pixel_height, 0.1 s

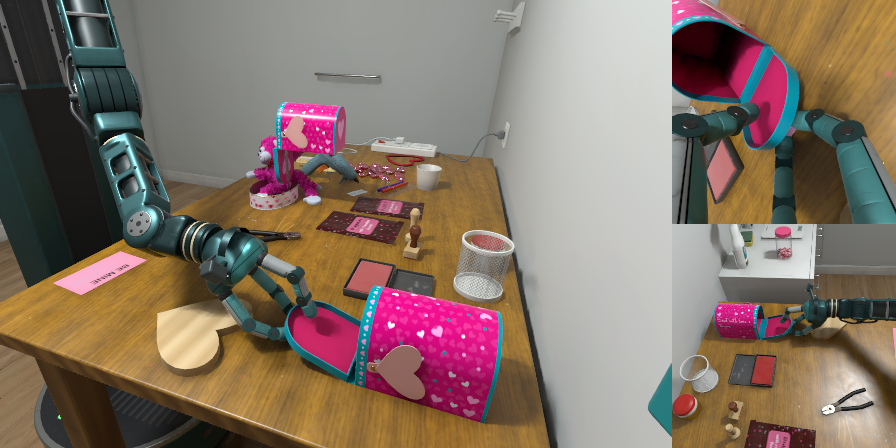R -52 342 408, 71 66 -24, -62 75 21, 28, tips 0 -35 152, 14 8 154, -14 8 154. Camera 373, 1 42 91, 100 -3 0

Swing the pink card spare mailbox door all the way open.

R291322026500500500498t500501500i498499499m502499499
